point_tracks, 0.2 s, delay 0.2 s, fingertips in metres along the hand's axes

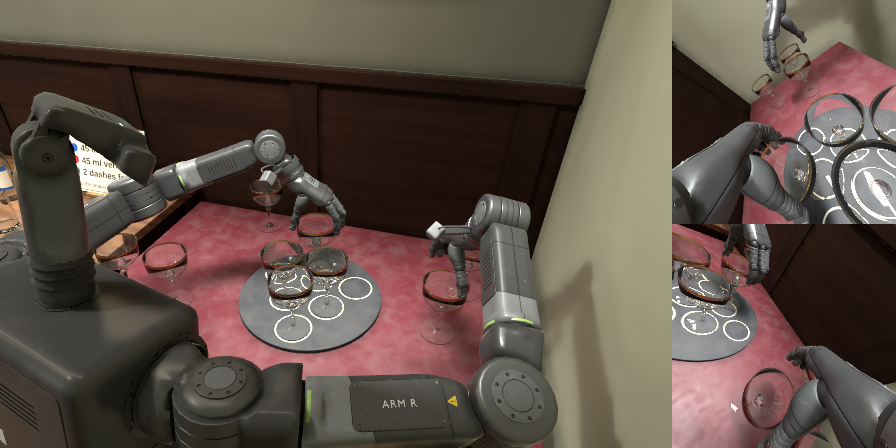R 229 100 896, -1 84 54, -20 -54 82, 96, tips 15 -19 119, 21 113 120, 4 113 122, -12 114 118, -28 111 98. L -47 9 1048, -1 84 54, -99 -7 9, 92, tips 15 11 123, 21 -96 125, 4 -97 125, -13 -94 122, -27 -90 109. Base. Camera 742, 1 -84 -54
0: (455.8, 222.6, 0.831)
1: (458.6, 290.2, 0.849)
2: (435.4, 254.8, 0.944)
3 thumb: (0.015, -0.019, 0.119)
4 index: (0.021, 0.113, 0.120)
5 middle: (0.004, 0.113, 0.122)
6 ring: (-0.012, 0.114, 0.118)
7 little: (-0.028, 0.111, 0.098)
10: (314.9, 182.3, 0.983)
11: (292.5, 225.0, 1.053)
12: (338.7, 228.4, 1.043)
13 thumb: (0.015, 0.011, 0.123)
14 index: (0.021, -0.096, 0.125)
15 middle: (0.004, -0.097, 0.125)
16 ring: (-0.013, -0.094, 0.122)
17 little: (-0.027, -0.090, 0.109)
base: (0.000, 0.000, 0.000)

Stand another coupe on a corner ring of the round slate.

0: (455.7, 222.0, 0.831)
1: (458.5, 289.6, 0.849)
2: (435.4, 254.3, 0.944)
7 little: (-0.028, 0.112, 0.097)
10: (316.6, 183.5, 0.980)
11: (297.3, 226.1, 1.051)
12: (337.1, 229.8, 1.039)
13 thumb: (0.014, -0.003, 0.127)
14 index: (0.020, -0.088, 0.126)
15 middle: (0.004, -0.091, 0.125)
16 ring: (-0.012, -0.093, 0.122)
